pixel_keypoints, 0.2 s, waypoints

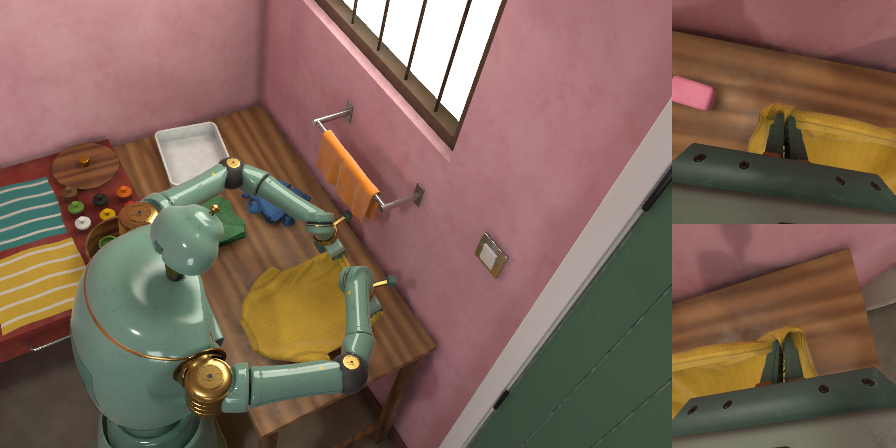R 104 245 1874, 24 46 85, 47 72 -52, 4. L 5 90 1984, 25 45 86, 45 73 -52, 4. Base. Camera 1672, 12 -63 -77

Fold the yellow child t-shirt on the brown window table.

R529602504534618505540631503 L493518504505550502500537505 B500500500
